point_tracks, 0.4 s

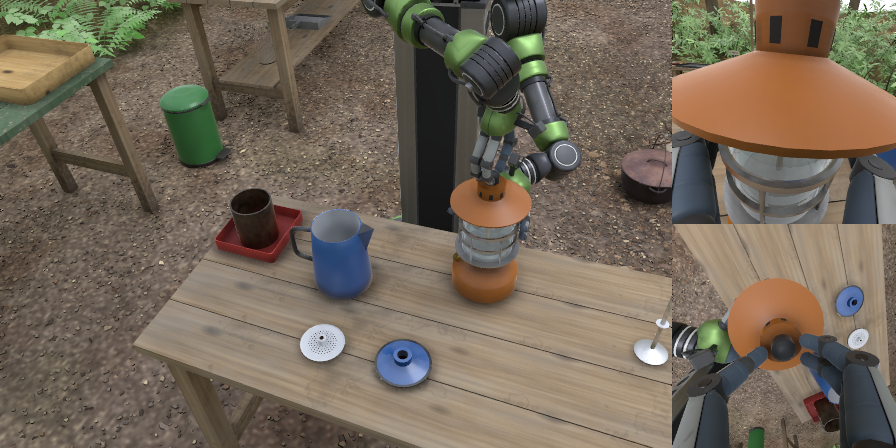R 298 -101 1109, 1 81 59, -68 44 -58, 35, tips 0 -27 145, 12 25 146, -12 25 146. L 313 -10 1193, -52 67 -53, -84 -29 46, 126, tips 0 75 145, 12 -74 146, -12 -74 147. Base. Camera 1002, -11 -74 -66
0: (501.6, 111.9, 1.038)
1: (499.2, 164.3, 1.125)
2: (484.0, 175.4, 1.093)
3: (0.000, -0.027, 0.145)
4: (0.012, 0.025, 0.146)
5: (-0.012, 0.025, 0.146)
10: (509.3, 181.3, 1.256)
11: (454.5, 208.2, 1.227)
12: (523.0, 228.9, 1.159)
13: (0.000, 0.075, 0.145)
14: (0.012, -0.074, 0.146)
15: (-0.012, -0.074, 0.147)
base: (0.000, 0.000, 0.000)

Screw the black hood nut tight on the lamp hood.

0: (492.1, 111.5, 1.041)
1: (484.4, 163.4, 1.131)
2: (499.1, 176.0, 1.086)
10: (509.3, 181.3, 1.256)
11: (454.6, 208.3, 1.227)
12: (522.8, 228.8, 1.159)
15: (-0.012, -0.074, 0.146)
